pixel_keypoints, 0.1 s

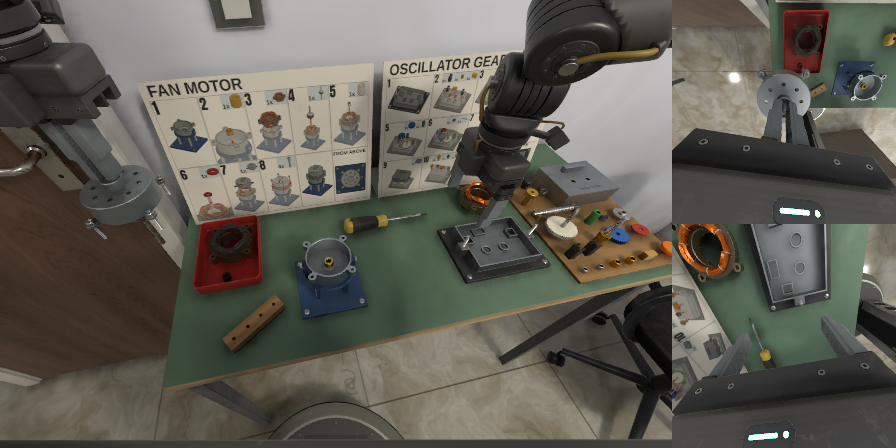R 246 -45 525, -1 65 76, 22 74 -63, 98. L -270 -65 325, 0 64 77, 100 1 -2, 7. Base. Head 0 50. Camera 509, 0 -64 -77

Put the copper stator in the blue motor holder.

R668369591625419571657478583 L172240495274413496257413496 B500500500
